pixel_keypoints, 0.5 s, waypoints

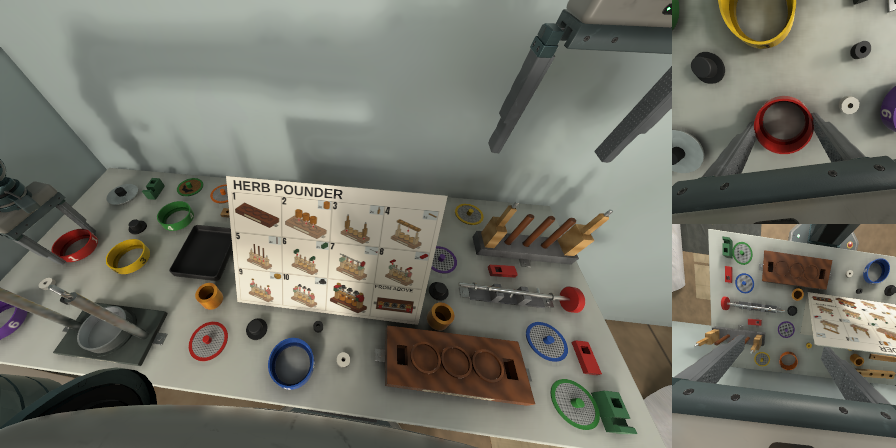R 287 -105 359, 0 61 79, -99 -11 9, 128. L -694 53 718, 0 61 79, -26 76 -59, 89. Base. Head 8 52. Camera 624, 0 -61 -79

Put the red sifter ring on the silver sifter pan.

R791227500774388500657374500 L180458421206533432241486432
